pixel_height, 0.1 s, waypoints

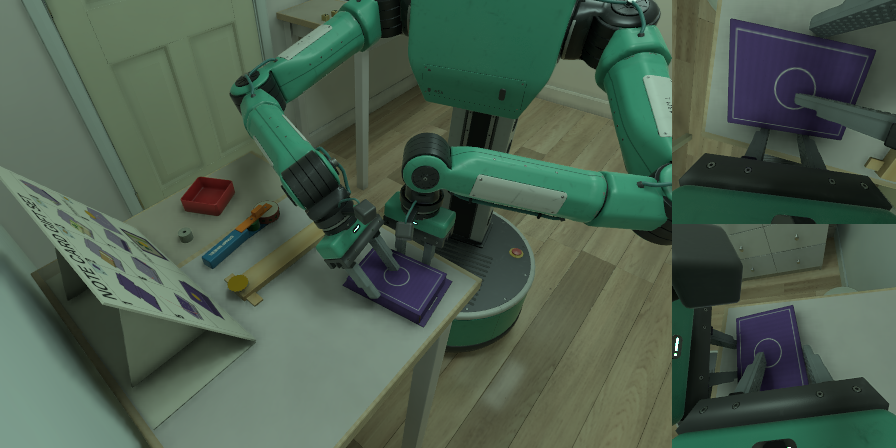R 50 558 458, 53 80 -29, -57 8 -82, 55. L 114 583 523, -2 100 -3, -82 0 57, 40. Base. Camera 598, -3 68 73, 100 5 0

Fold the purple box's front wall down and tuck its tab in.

R381280031500499502497 L412258014499500501500 B500500500
